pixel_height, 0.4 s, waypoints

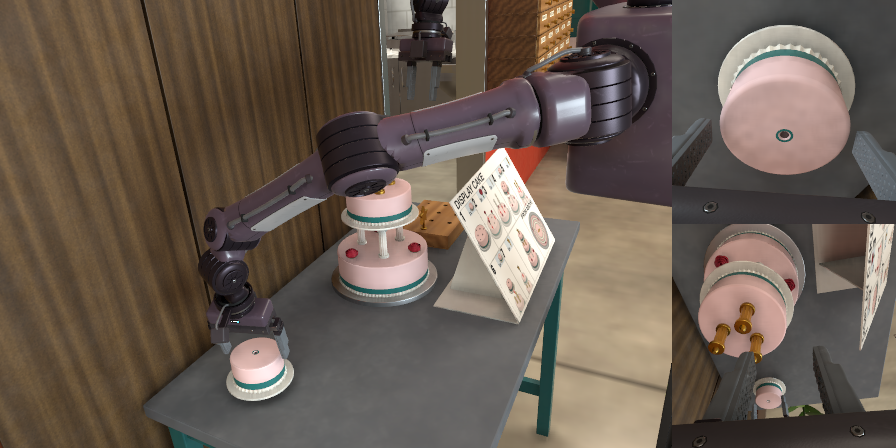R 172 247 1235, -15 97 -21, 83 1 -56, 44. L -214 616 840, 7 97 25, -97 1 25, 110. Base. Camera 696, -4 40 91, 100 10 0

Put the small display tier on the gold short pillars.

R421094449500500500500 L257361048500500500500 B500500500
